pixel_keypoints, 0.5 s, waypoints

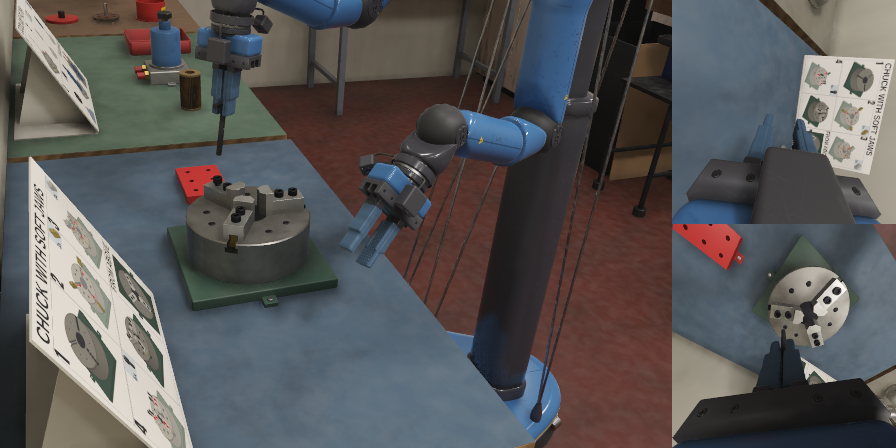R -186 -195 1168, -15 91 39, 93 26 -25, 7. L 33 38 1004, -56 80 -20, -62 -57 -54, 30. Base. Camera 685, 6 -87 -49

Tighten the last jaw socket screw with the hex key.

R390236509383343505392341522 L567439500511524500532552500 B500500500
